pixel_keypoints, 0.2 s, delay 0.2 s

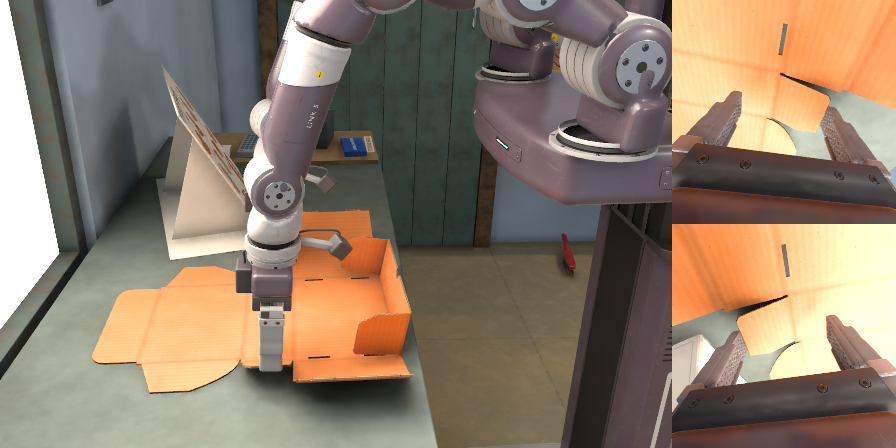R -106 48 1140, -5 92 40, 7 40 -91, 94. L -87 152 914, -6 89 44, 7 45 -89, 94. Base. Camera 574, -1 -91 -42

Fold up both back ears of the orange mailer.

R436453516437532513436574513 L435577496434733501435651499 B500500500
